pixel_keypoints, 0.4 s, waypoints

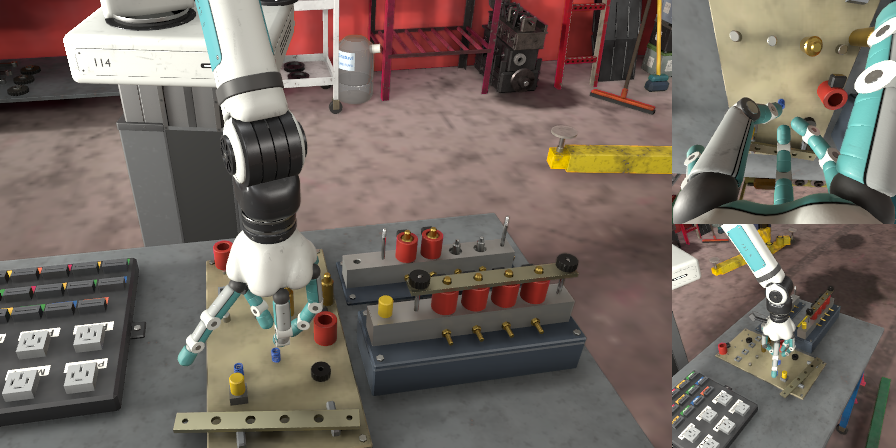R -74 127 770, 0 81 58, 79 36 -50, 19, tips 0 -17 147, 113 -37 129, 10 14 147, -10 14 147, -112 -36 129. Camera 1477, 1 -82 -58

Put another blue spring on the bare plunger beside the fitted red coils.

R433575527429674522449692525t500502500i501499499m499499500r501499500l500500500
